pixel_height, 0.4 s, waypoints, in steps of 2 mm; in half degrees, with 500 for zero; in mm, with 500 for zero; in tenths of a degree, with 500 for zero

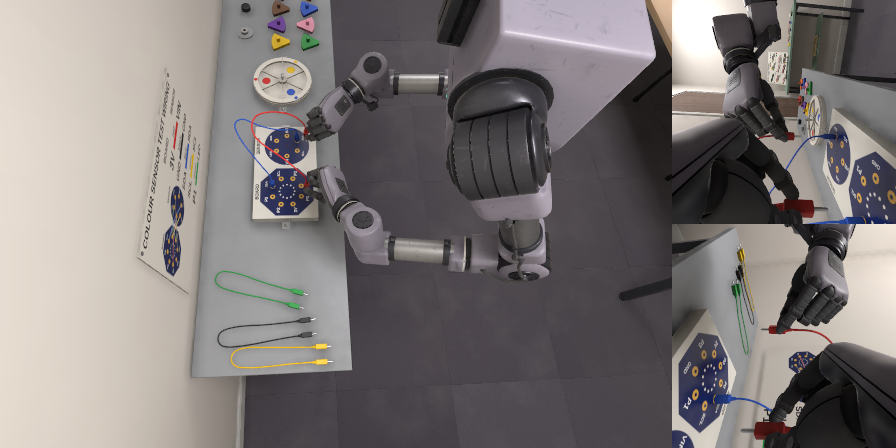R -25 855 605, -78 62 -4, -16 -25 -95, 1, tips 16 35 124, 21 57 126, 5 45 64, -12 42 57, -28 40 52. L -17 855 450, -74 61 28, -15 25 -96, 0, tips 15 -35 124, 21 -57 126, 5 -44 64, -12 -42 57, -28 -40 52. Base. Camera 1812, 5 92 38, 100 -6 0

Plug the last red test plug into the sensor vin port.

R303133473500500500499t501507498i499494498m500500501r500500501l500500500 L305186472500500500499t502493498i499507498m500500500r500500500l500500500 B500500500
